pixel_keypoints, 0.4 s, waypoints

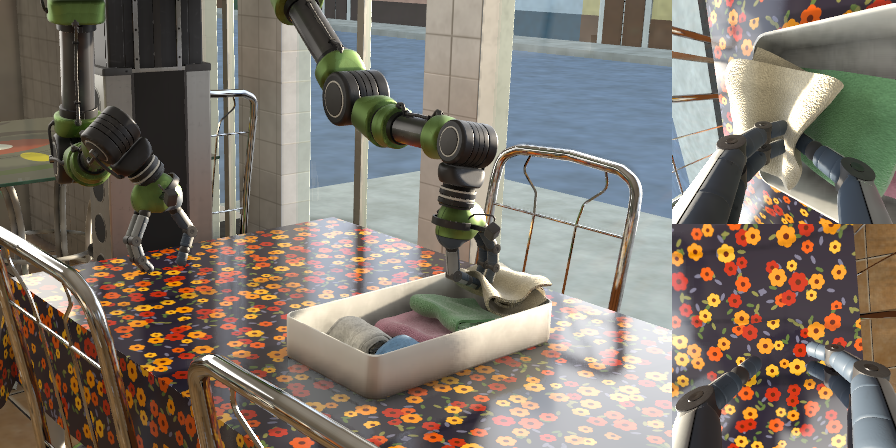R -299 64 1708, 8 99 12, -82 13 -55, 48, tips 0 -33 145, 12 32 146, -12 32 147. L 245 87 1661, 39 78 50, -73 59 -34, 3, tips 0 17 144, 12 -4 146, -12 -3 146. Base. Camera 1391, 2 -96 -26

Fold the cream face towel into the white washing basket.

R321451500345549499312558501t500499500i500500500 L612499495632586496639577495t500476488i500520488m500519489 B500500500
